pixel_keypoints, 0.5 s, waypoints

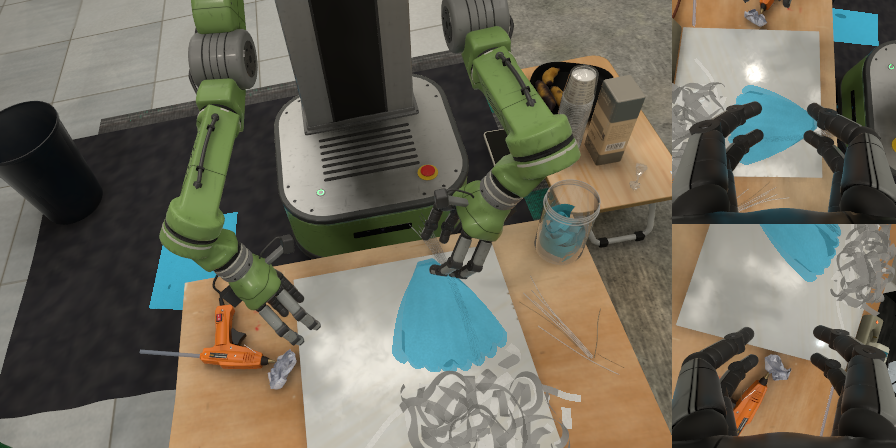R -65 157 939, 56 61 56, 37 42 -83, 66, tips 18 -41 147, 18 41 147, -18 40 147, -18 -41 147. L 172 46 907, -40 59 71, -11 -79 60, 50, tips 18 33 147, 18 -33 147, -18 -33 147, -18 33 147. Camera 949, -15 -58 -80

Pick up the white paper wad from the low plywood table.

R395596514448624502432692516t500500500i500500500m500501500r500500500 L646474500598513502608569499t500501500i500500500m500500500r500500500
